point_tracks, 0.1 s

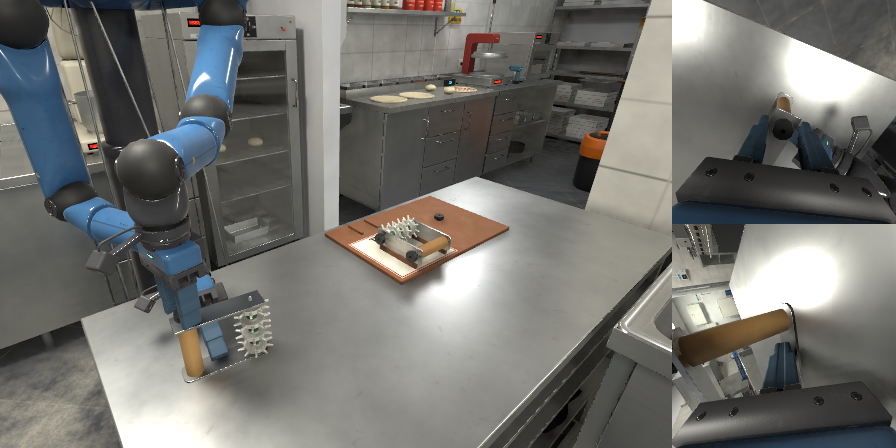R -201 216 663, 46 79 -41, -29 57 77, 0. L -233 131 587, 0 90 45, -74 -30 60, 42. Base. Camera 509, 1 -89 -45
0: (194.8, 289.1, 0.712)
1: (217.3, 347.5, 0.655)
2: (216.6, 351.2, 0.671)
10: (165.6, 240.2, 0.533)
11: (170.8, 301.1, 0.605)
12: (191.3, 319.0, 0.568)
base: (0.000, 0.000, 0.000)

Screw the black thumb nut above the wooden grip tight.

0: (196.0, 293.8, 0.714)
1: (218.4, 353.1, 0.660)
2: (217.7, 356.4, 0.676)
10: (167.3, 242.7, 0.531)
11: (172.2, 303.4, 0.603)
12: (192.8, 321.6, 0.566)
